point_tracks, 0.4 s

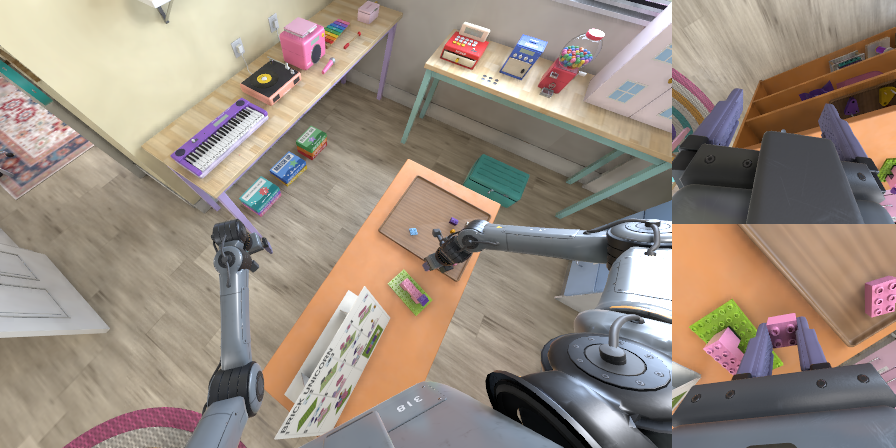R 370 162 876, 0 40 91, 94 -31 14, 30. L -286 110 795, 0 40 91, 92 -36 16, 94. Base. Camera 1732, 0 -40 -92
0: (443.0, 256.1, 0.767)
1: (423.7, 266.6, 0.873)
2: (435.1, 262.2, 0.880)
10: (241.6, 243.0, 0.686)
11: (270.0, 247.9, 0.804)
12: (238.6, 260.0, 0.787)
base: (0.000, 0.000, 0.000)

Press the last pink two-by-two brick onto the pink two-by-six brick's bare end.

0: (425.6, 271.1, 0.741)
1: (412.0, 279.1, 0.849)
2: (415.9, 276.1, 0.854)
10: (241.6, 243.1, 0.686)
11: (270.0, 247.9, 0.804)
12: (238.6, 260.0, 0.786)
